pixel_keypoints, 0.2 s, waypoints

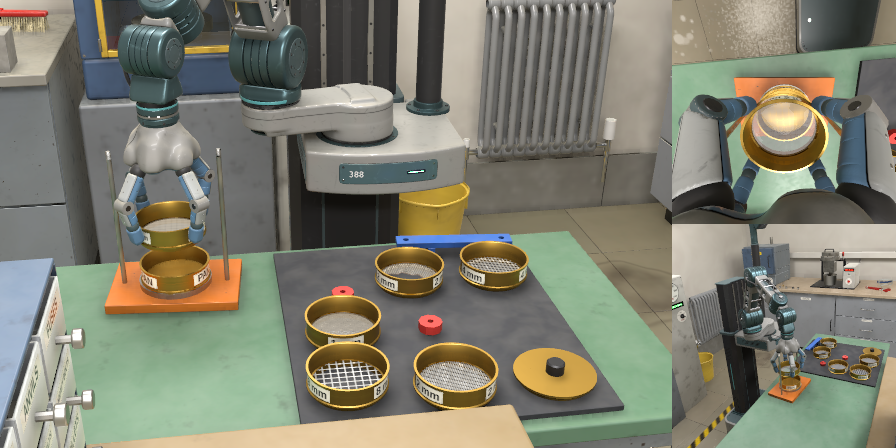R -253 -6 1318, 1 89 45, 74 30 -60, 101, tips 0 -60 157, 61 0 158, 0 60 157, -59 0 158. Base. Camera 707, 0 -89 -45

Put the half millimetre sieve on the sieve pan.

R329415512315507508358539515t500515498i475500496m500476496r525500496 B500500499
